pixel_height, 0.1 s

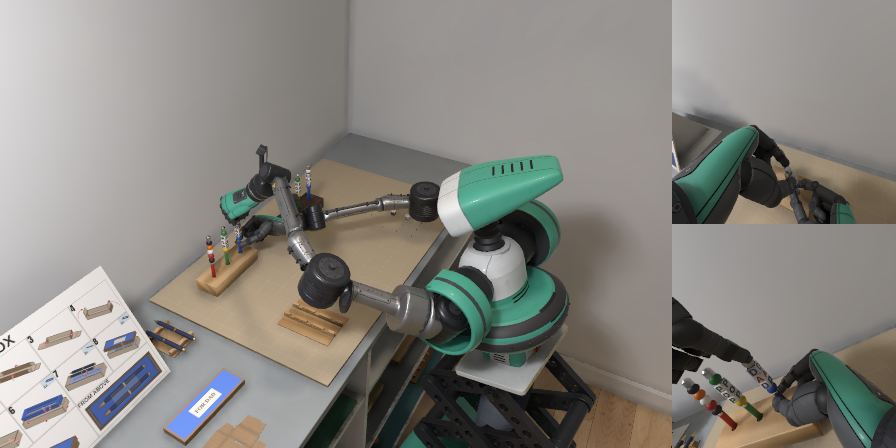R -262 1015 1318, -71 36 -60, -65 -1 76, 0, tips 16 36 124, 17 56 125, 7 45 63, -10 43 56, -22 42 51. L -266 921 1310, -8 92 39, 97 -1 23, 7, tips 15 -30 124, 15 -61 125, 6 -44 63, -10 -42 57, -22 -41 51. Base. Camera 1092, 0 58 81, 100 -1 0

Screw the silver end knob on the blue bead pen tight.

R240241077t503517494i502485494m500500500r500500500l500500500 L236215171499448500501t500500500i500497500m500500502r500501502l500500502 B500500500
